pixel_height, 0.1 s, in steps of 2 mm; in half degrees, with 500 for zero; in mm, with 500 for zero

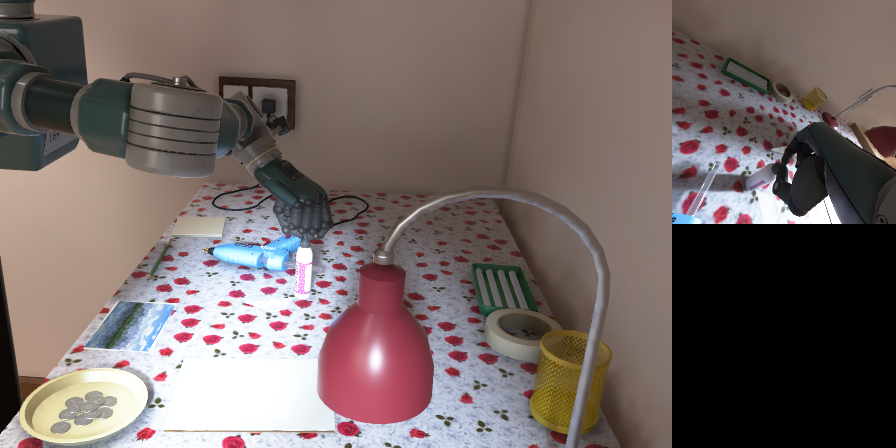R -31 409 980, 8 100 -4, 88 -9 -46, 0, tips 19 36 106, 19 54 107, 6 45 63, -10 43 56, -22 42 51. Camera 1249, 2 36 93, 100 -4 0

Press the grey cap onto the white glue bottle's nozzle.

R305241419500500501500t500504499i501496498m500500500r500500500l501500501
